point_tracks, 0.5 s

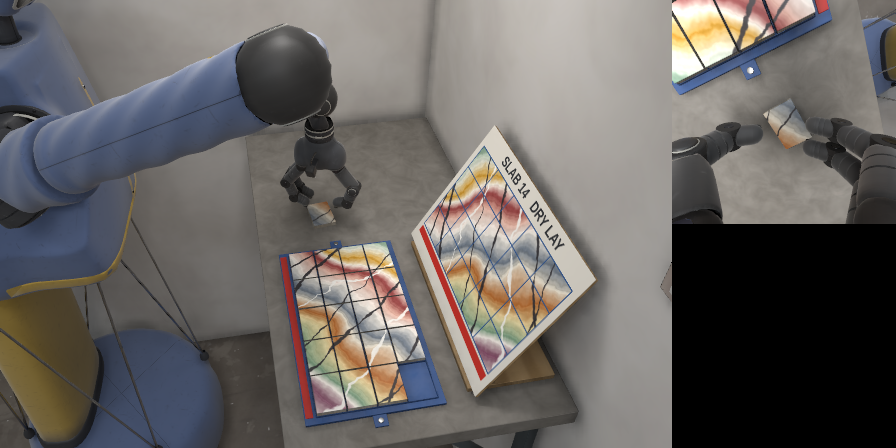R -30 -47 1438, 2 75 66, -96 -18 23, 48, tips 0 -36 159, 15 34 160, -15 34 160. Base. Camera 1810, -1 -75 -66
0: (319.5, 157.5, 1.359)
1: (336.0, 204.3, 1.430)
2: (306.8, 199.0, 1.446)
3: (0.000, -0.036, 0.159)
4: (0.015, 0.034, 0.160)
5: (-0.015, 0.034, 0.160)
base: (0.000, 0.000, 0.000)

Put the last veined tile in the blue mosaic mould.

0: (318.1, 162.1, 1.379)
1: (334.4, 202.4, 1.466)
2: (305.1, 207.5, 1.454)
3: (0.000, -0.037, 0.159)
